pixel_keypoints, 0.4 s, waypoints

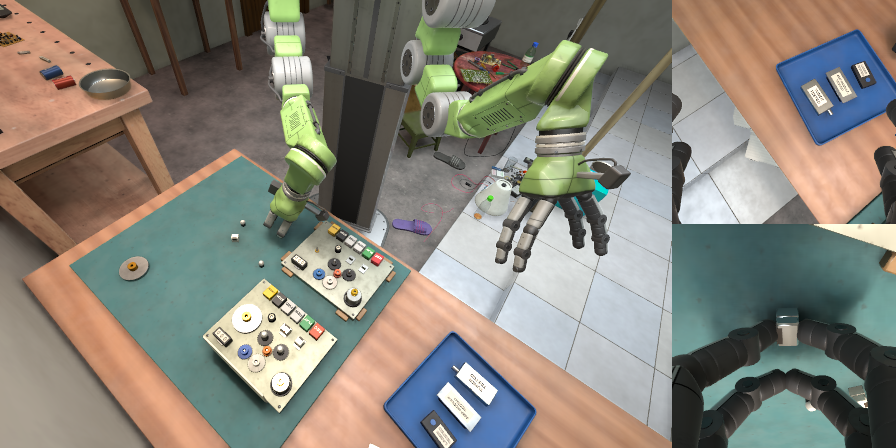R -141 -3 794, -38 46 80, -35 73 -58, 9, tips 19 -10 146, 18 15 146, -18 7 144, -18 -5 144. L 336 43 499, 9 96 25, -97 14 -20, 126, tips 18 74 147, 18 -74 147, -18 -74 147, -18 74 147. Base. Camera 1518, 8 -60 -80

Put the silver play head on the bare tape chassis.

R458454477447489477443497483t500526484i500463478m500470479r500530479 L718425500 B500500500
